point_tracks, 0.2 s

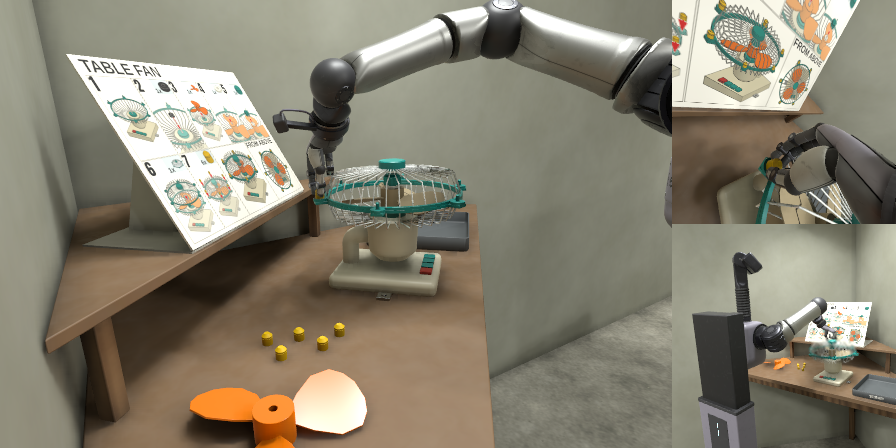R -30 -62 759, 5 96 27, -23 -25 94, 8, tips 13 29 104, 20 49 105, 5 50 105, -8 35 48. Base. Camera 1096, -4 -96 -27
0: (314.4, 120.1, 0.727)
1: (319.9, 189.8, 0.746)
2: (316.9, 187.1, 0.772)
3: (0.013, 0.029, 0.104)
4: (0.020, 0.049, 0.105)
5: (0.005, 0.050, 0.105)
6: (-0.008, 0.035, 0.048)
base: (0.000, 0.000, 0.000)

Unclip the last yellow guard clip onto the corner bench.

0: (313.2, 102.0, 0.716)
1: (318.5, 173.0, 0.738)
2: (316.3, 171.5, 0.757)
3: (0.013, 0.042, 0.099)
4: (0.019, 0.043, 0.103)
5: (0.005, 0.045, 0.102)
6: (-0.008, 0.035, 0.047)
